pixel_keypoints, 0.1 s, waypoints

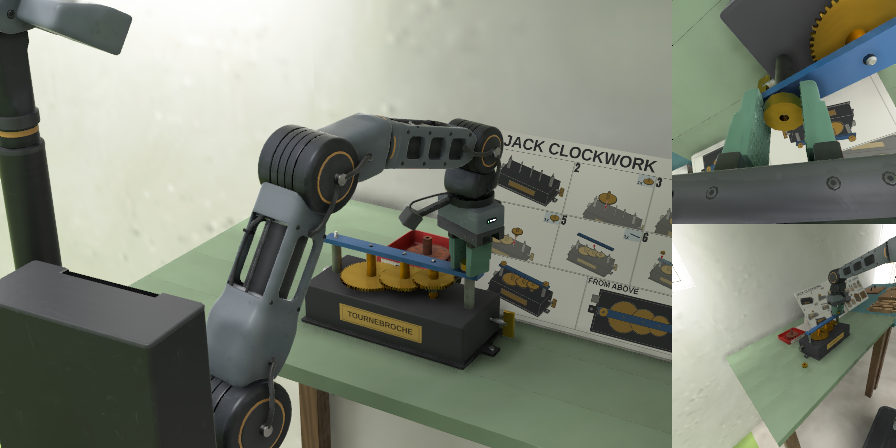R 203 58 1698, 4 91 41, -54 -33 78, 26. Base. Camera 893, -3 -91 -41

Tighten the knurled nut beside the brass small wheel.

R633447500637560506627553494 B500500500
